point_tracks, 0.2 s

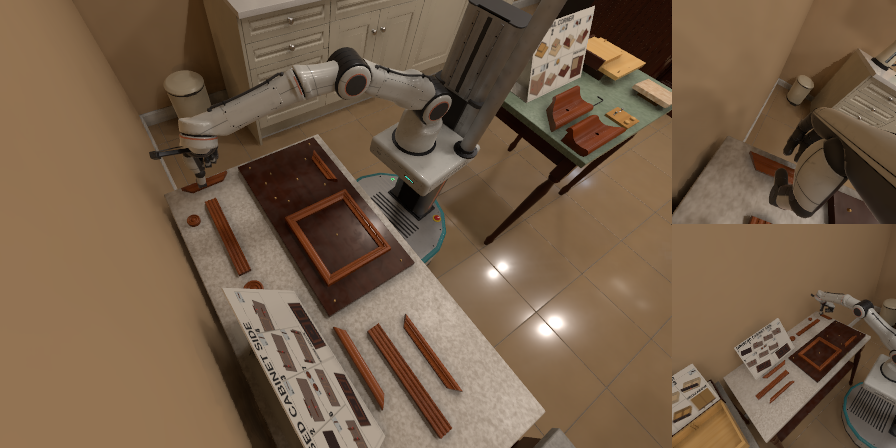R -454 -152 1032, -13 64 76, -45 -72 53, 14, tips 24 41 155, 25 91 156, 9 62 105, -14 57 94, -30 56 85. Base. Camera 873, 7 -51 -86
0: (190.3, 147.5, 0.941)
1: (199.5, 180.6, 1.023)
2: (197.3, 174.1, 1.041)
3: (0.024, 0.041, 0.155)
4: (0.025, 0.091, 0.156)
5: (0.009, 0.062, 0.105)
6: (-0.014, 0.057, 0.094)
7: (-0.030, 0.056, 0.085)
base: (0.000, 0.000, 0.000)

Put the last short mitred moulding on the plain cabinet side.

0: (191.1, 150.3, 0.951)
1: (200.3, 183.0, 1.033)
2: (198.1, 176.5, 1.051)
7: (-0.030, 0.056, 0.084)
